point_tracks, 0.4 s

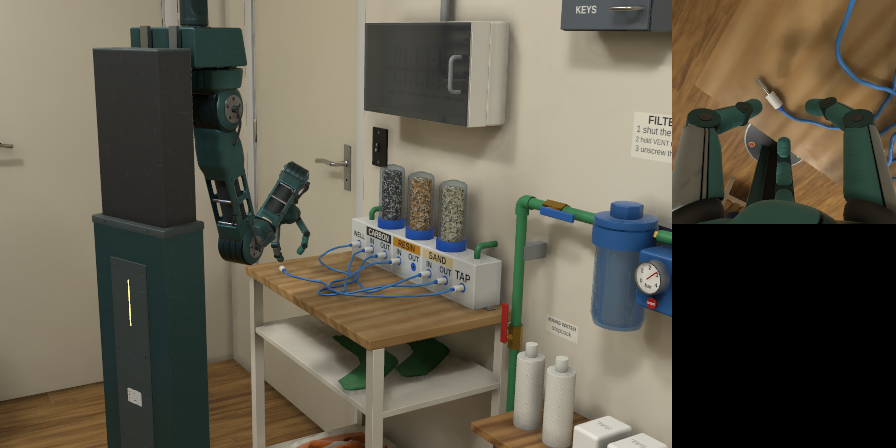R -138 75 2307, 7 93 37, 64 24 -73, 58, tips 0 -38 152, 32 19 153, -32 19 152. Base. Camera 662, 0 -97 -23
0: (280.8, 209.5, 2.262)
1: (276.5, 246.5, 2.335)
2: (293.6, 254.0, 2.278)
3: (0.000, -0.038, 0.152)
4: (0.032, 0.019, 0.153)
5: (-0.032, 0.019, 0.152)
base: (0.000, 0.000, 0.000)

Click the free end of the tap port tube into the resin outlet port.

0: (276.3, 213.7, 2.266)
1: (270.9, 250.5, 2.338)
2: (288.3, 258.2, 2.282)
3: (0.000, -0.037, 0.152)
